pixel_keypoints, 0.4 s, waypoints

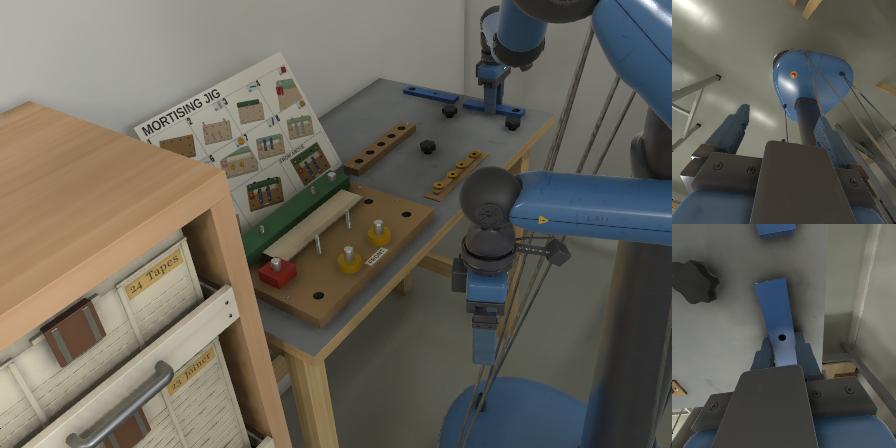R 414 -311 1692, 11 81 58, 57 -53 63, 32. L 211 148 910, 11 81 58, 23 -59 77, 94. Base. Camera 1596, -11 -81 -58

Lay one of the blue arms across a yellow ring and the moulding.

R653242478648313481655303477 L650557500 B500500500
